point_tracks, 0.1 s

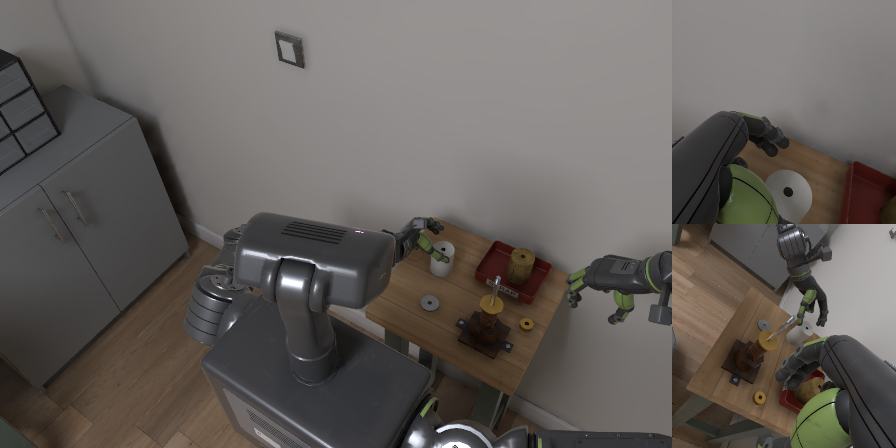R 464 152 1007, 7 66 75, -77 -44 46, 52, tips 15 13 124, 24 80 125, 6 81 125, -10 40 66, -22 39 60. L 251 47 1347, 80 36 48, 7 74 -67, 78, tips 15 0 124, 24 -93 125, 6 -93 125, -10 -40 66, -21 -40 59. Base. Camera 1146, -7 -67 -74
0: (613.4, 267.3, 0.917)
1: (613.7, 317.9, 0.990)
2: (574.1, 297.5, 1.024)
3: (0.015, 0.013, 0.124)
4: (0.024, 0.080, 0.125)
5: (0.006, 0.081, 0.125)
6: (-0.010, 0.040, 0.066)
7: (-0.022, 0.039, 0.060)
10: (402.6, 224.3, 1.289)
11: (443.7, 258.3, 1.314)
12: (435.8, 227.2, 1.380)
13: (0.015, 0.000, 0.124)
14: (0.024, -0.093, 0.125)
15: (0.006, -0.093, 0.125)
16: (-0.010, -0.040, 0.066)
17: (-0.021, -0.040, 0.059)
base: (0.000, 0.000, 0.000)

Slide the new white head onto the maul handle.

0: (613.5, 267.4, 0.917)
1: (613.8, 317.9, 0.990)
2: (574.2, 297.5, 1.024)
3: (0.015, 0.014, 0.124)
4: (0.024, 0.081, 0.125)
7: (-0.021, 0.039, 0.060)
10: (402.6, 225.0, 1.292)
11: (443.6, 258.7, 1.317)
12: (435.8, 228.1, 1.382)
13: (0.015, -0.003, 0.124)
14: (0.024, -0.091, 0.125)
15: (0.006, -0.091, 0.125)
17: (-0.022, -0.040, 0.058)
